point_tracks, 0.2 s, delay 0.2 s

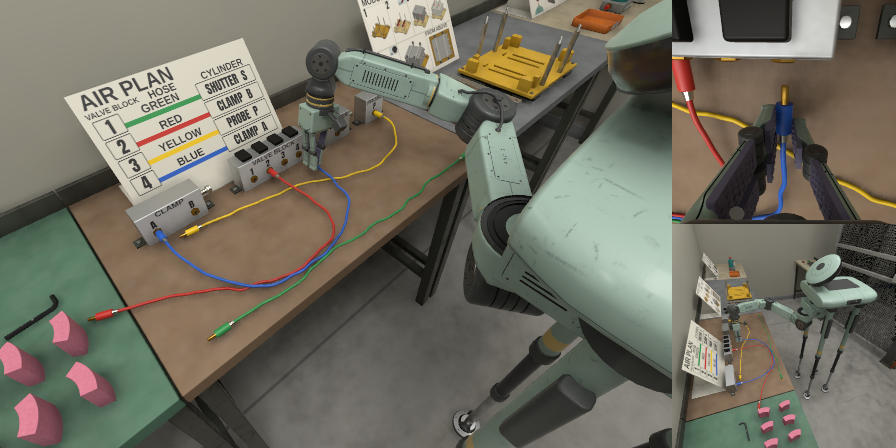R -56 -165 917, -12 76 64, 72 -38 59, 13. Base. Camera 608, -2 -67 -74
0: (317.6, 114.5, 0.841)
1: (308.4, 160.7, 0.907)
2: (318.0, 157.2, 0.927)
base: (0.000, 0.000, 0.000)

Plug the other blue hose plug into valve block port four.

0: (311.9, 111.3, 0.851)
1: (305.3, 156.6, 0.922)
2: (311.1, 154.5, 0.934)
